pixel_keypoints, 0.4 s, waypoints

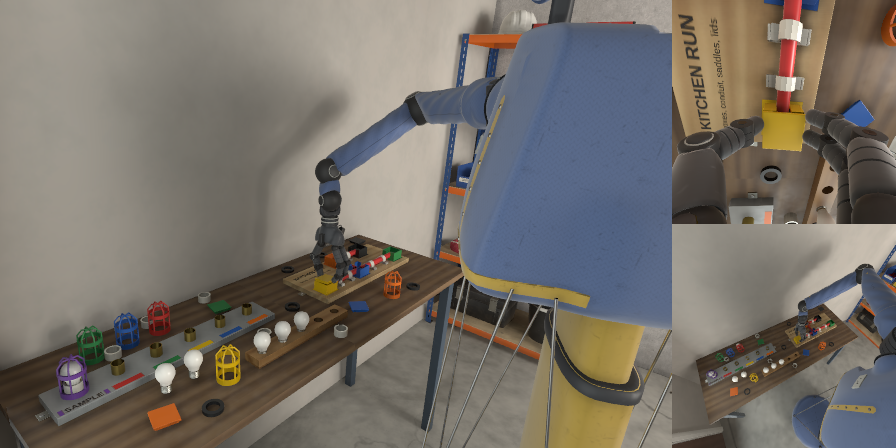R -25 174 1573, -2 97 23, 78 16 -60, 53, tips 0 -38 177, 15 37 178, -15 37 178. Base. Camera 744, 5 -95 -32

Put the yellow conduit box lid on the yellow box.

R493525498485570499498577505t500508499i500493499m500494499 B500500500
